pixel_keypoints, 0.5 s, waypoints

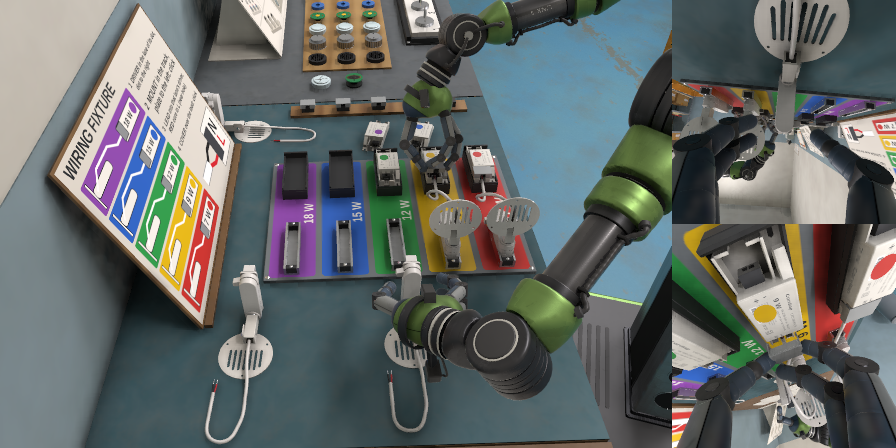R 179 -111 1115, 10 99 9, 96 -7 -28, 11, tips 0 -17 145, 12 25 146, -12 -2 138. L 116 92 866, 0 -23 97, -100 3 1, 57, tips 0 38 146, 12 -37 146, -12 -37 147. Base. Camera 764, -3 -73 -69

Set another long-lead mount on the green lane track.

R588325514588421513599420516t500523490i500465484m500500500 L586630563555587555595585555t500490500i500509500m500509500 B500500500
